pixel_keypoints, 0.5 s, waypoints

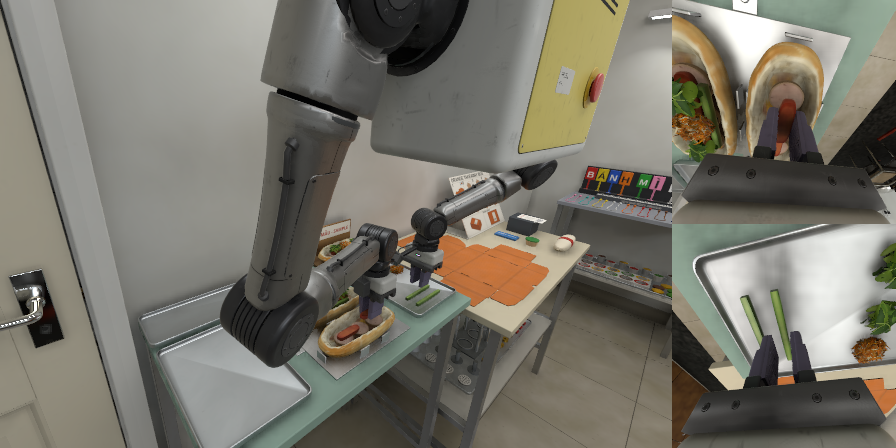R 242 161 910, -5 93 35, -66 -29 69, 19. L 82 201 744, -4 94 35, 66 29 -69, 17. Camera 514, 4 -93 -35

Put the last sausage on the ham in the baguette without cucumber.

R587540513 L537571510537642513529632506
